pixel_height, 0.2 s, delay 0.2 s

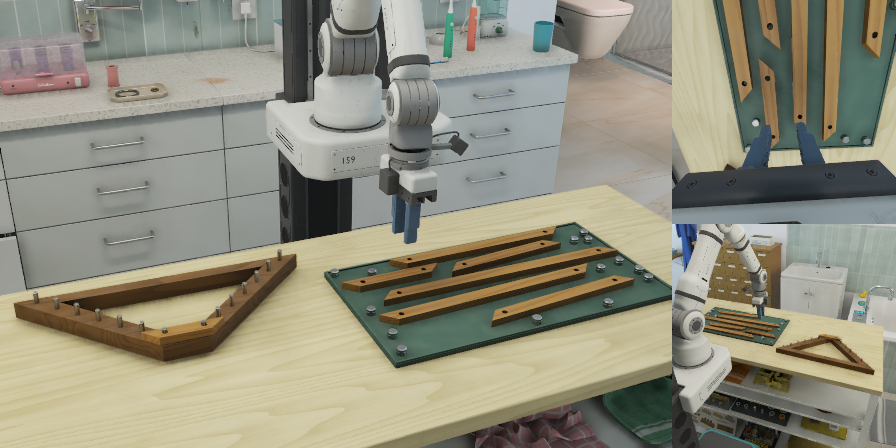R 118 627 1224, -2 100 -1, 41 0 -91, 31. Base. Camera 746, 0 45 89, 100 -1 0

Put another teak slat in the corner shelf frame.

R457224106501498499500
